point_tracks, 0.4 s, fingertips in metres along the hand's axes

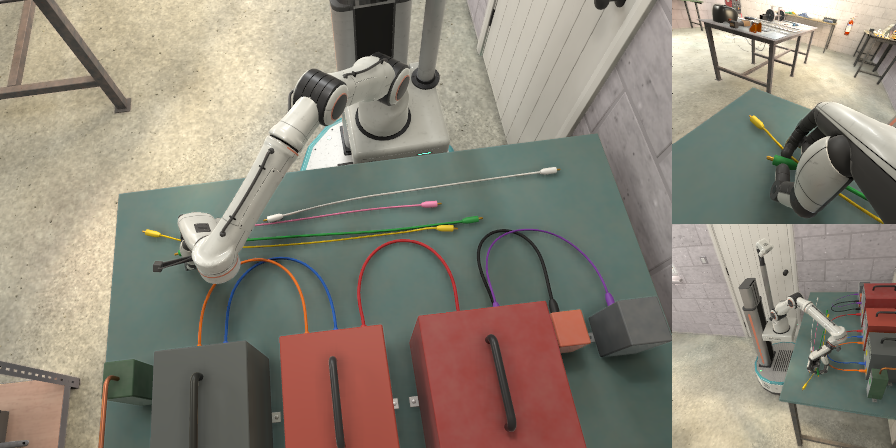R -387 73 1309, -34 46 82, -23 -89 40, 2, tips 24 49 154, 26 80 157, 9 64 89, -15 61 80, -31 59 72. Base. Camera 2021, -7 -40 -92
0: (190.8, 230.6, 1.211)
1: (186.1, 255.1, 1.305)
2: (185.2, 247.5, 1.313)
3 thumb: (0.024, 0.049, 0.154)
4 index: (0.026, 0.080, 0.157)
5 middle: (0.009, 0.064, 0.089)
6 ring: (-0.015, 0.061, 0.080)
7 little: (-0.031, 0.059, 0.072)
base: (0.000, 0.000, 0.000)

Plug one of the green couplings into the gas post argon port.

0: (171.1, 244.2, 1.149)
1: (168.2, 271.1, 1.240)
2: (165.8, 264.1, 1.247)
3 thumb: (0.025, 0.058, 0.151)
4 index: (0.027, 0.071, 0.153)
6 ring: (-0.015, 0.062, 0.079)
